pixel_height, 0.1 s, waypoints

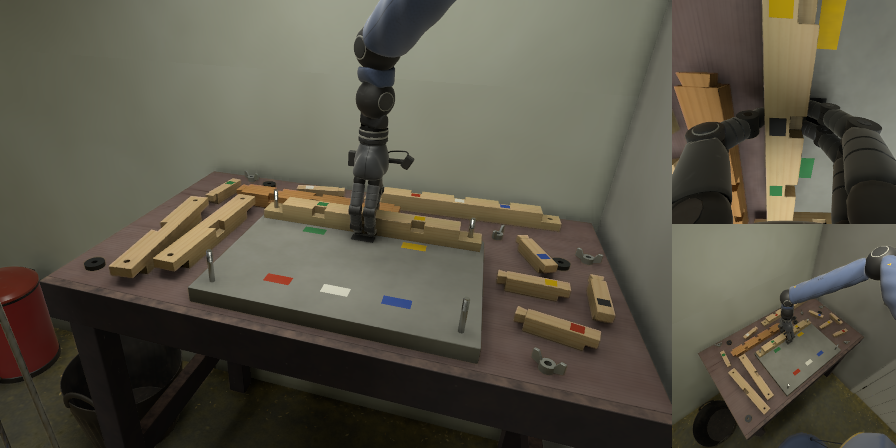R 83 446 914, 1 100 -1, -30 -1 -95, 39, tips 0 -30 175, 15 31 177, -15 32 177. Base. Camera 499, 1 45 89, 100 -3 0

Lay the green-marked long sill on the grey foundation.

R367219052500501501503t500498500i500501500m500501500 B500501500
